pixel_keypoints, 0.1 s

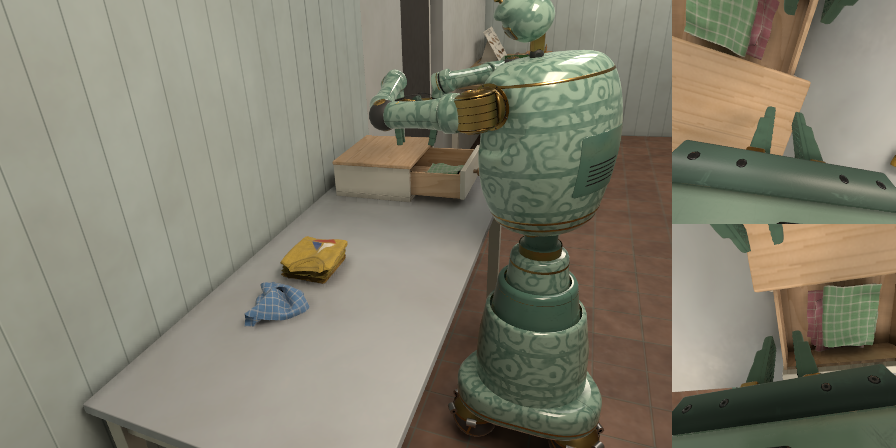R 346 -299 1802, -9 87 48, 33 -43 84, 23. L 238 -306 1842, 17 90 41, -35 44 -83, 23. Base. Camera 1558, -9 -90 -43

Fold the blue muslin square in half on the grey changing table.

R601326500 L559326500 B490540520
